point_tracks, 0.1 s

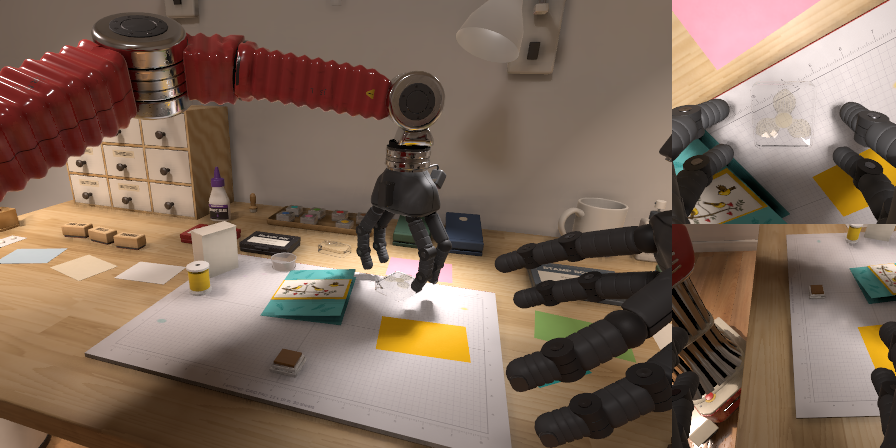R 136 71 285, -81 40 42, 31 -31 90, 126, tips 18 -74 147, 18 74 147, -18 74 147, -18 -74 147. L 94 64 603, -2 94 33, 67 25 -69, 75, tips 18 46 146, 18 -46 146, -18 -46 147, -18 46 147. Camera 305, 2 -94 -33
0: (741.2, 262.3, 0.235)
1: (545.9, 397.3, 0.220)
2: (519.4, 278.8, 0.351)
3: (0.018, -0.074, 0.147)
4: (0.018, 0.074, 0.147)
5: (-0.018, 0.074, 0.147)
6: (-0.018, -0.074, 0.147)
10: (404.4, 187.4, 0.564)
11: (425.1, 277.7, 0.570)
12: (374.4, 256.4, 0.636)
13: (0.018, 0.046, 0.146)
14: (0.018, -0.046, 0.146)
15: (-0.018, -0.046, 0.147)
16: (-0.018, 0.046, 0.147)

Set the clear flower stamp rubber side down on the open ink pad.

0: (741.3, 262.6, 0.235)
1: (546.0, 397.5, 0.220)
2: (519.5, 279.0, 0.351)
10: (405.0, 195.9, 0.570)
11: (425.6, 285.1, 0.577)
12: (375.0, 263.3, 0.642)
13: (0.018, 0.046, 0.147)
